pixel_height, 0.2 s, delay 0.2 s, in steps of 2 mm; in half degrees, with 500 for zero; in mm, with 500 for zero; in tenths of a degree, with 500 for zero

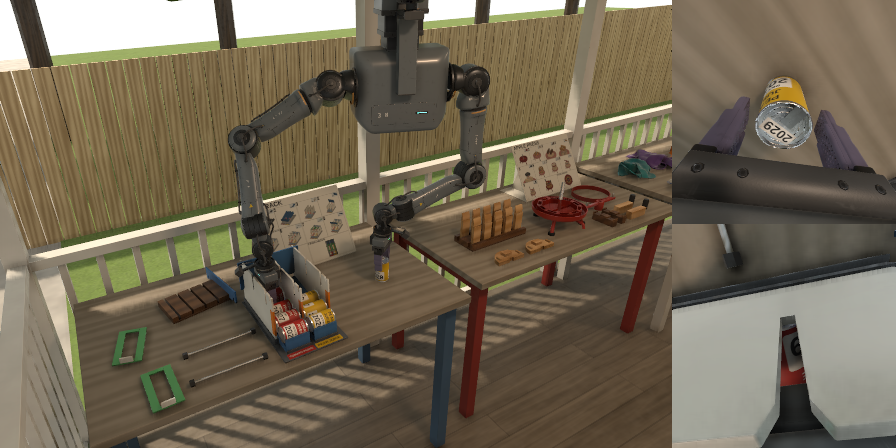R -269 991 1429, 0 100 0, -50 0 87, 53. L 142 998 1660, -1 100 0, -41 0 -91, 74. Base. Camera 1872, -2 44 90, 100 4 0

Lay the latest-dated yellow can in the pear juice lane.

R268298440500500500515 L381262437500500500468 B500500500
